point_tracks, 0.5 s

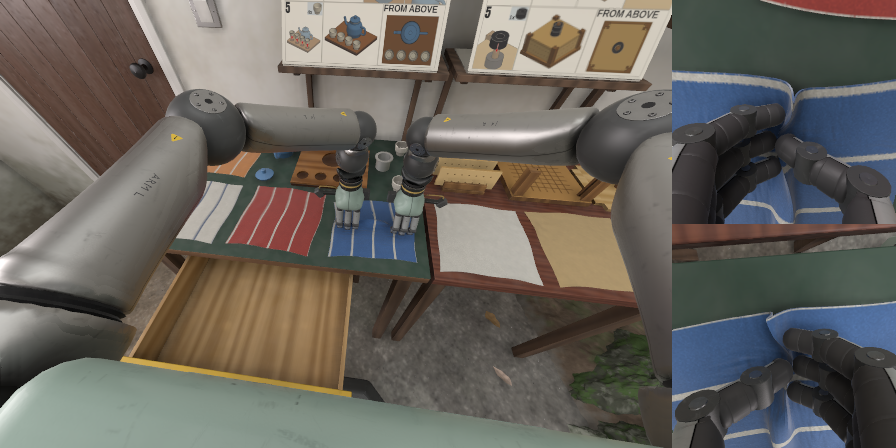R 196 6 738, 0 65 76, -12 76 -64, 0, tips 0 -3 137, 23 9 142, 0 14 144, -23 8 142. L 38 -9 750, 0 65 76, 12 -76 64, 0, tips 0 3 138, 23 -9 143, 0 -13 144, -23 -8 143. Base. Camera 1376, 0 -62 -78
0: (408.7, 196.1, 0.646)
1: (399.5, 222.6, 0.744)
2: (399.8, 227.6, 0.731)
3: (0.000, -0.003, 0.137)
4: (0.023, 0.009, 0.142)
5: (0.000, 0.014, 0.144)
6: (-0.023, 0.008, 0.142)
10: (349.1, 190.9, 0.658)
11: (347.6, 217.5, 0.756)
12: (347.1, 222.4, 0.744)
13: (0.000, 0.003, 0.138)
14: (0.023, -0.009, 0.143)
15: (0.000, -0.013, 0.144)
16: (-0.023, -0.008, 0.143)
base: (0.000, 0.000, 0.000)

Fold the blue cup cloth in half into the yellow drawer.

0: (408.5, 196.9, 0.649)
1: (399.4, 223.0, 0.747)
2: (399.7, 228.5, 0.733)
3: (0.000, -0.009, 0.143)
4: (0.023, 0.012, 0.146)
5: (0.000, 0.011, 0.145)
6: (-0.023, 0.011, 0.145)
10: (348.8, 191.9, 0.661)
11: (347.5, 217.7, 0.760)
12: (346.8, 223.7, 0.744)
13: (0.000, 0.011, 0.143)
14: (0.023, -0.012, 0.146)
15: (0.000, -0.011, 0.145)
16: (-0.023, -0.011, 0.145)
